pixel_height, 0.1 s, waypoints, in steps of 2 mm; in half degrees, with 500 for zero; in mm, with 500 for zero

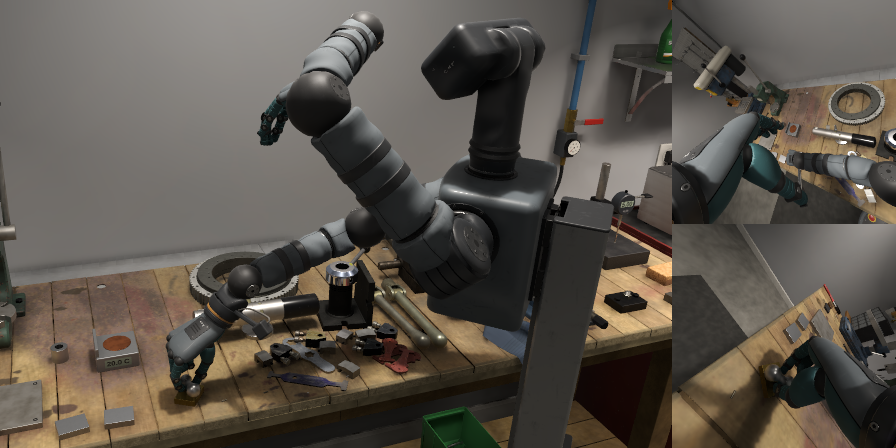R -233 793 1069, -12 98 15, -80 -1 -60, 5, tips 15 33 124, 16 62 125, 6 45 62, -10 43 56, -22 42 51. L -40 344 1154, 0 100 0, 92 0 -39, 96, tips 15 12 123, 21 -106 124, 4 -106 125, -13 -107 122, -28 -104 102. Camera 1683, 2 39 92, 100 -5 0

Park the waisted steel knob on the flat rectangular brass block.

R188382445501500501509t500491500i499507500m500499504r500498504l500499503 L302141669500500500500
